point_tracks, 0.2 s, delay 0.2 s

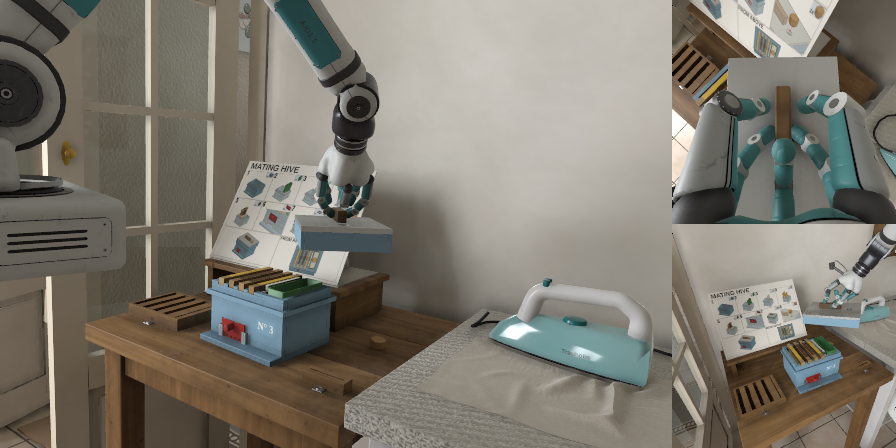R 9 -30 1063, -11 75 66, 63 56 -53, 34, tips 0 -38 146, 37 -12 147, 10 12 147, 12 -17 93, -16 -6 148. Base. Camera 1227, 5 -99 -15
0: (346.9, 159.1, 0.984)
1: (330.8, 201.0, 1.077)
2: (347.9, 215.7, 1.049)
3: (0.000, -0.038, 0.146)
4: (0.037, -0.012, 0.147)
5: (0.010, 0.012, 0.147)
6: (0.012, -0.017, 0.093)
7: (-0.016, -0.006, 0.148)
base: (0.000, 0.000, 0.000)

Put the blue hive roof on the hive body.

0: (326.2, 159.8, 1.003)
1: (303.2, 201.6, 1.085)
2: (317.9, 211.9, 1.073)
3: (0.000, -0.038, 0.147)
5: (0.001, 0.003, 0.141)
7: (-0.004, -0.001, 0.142)
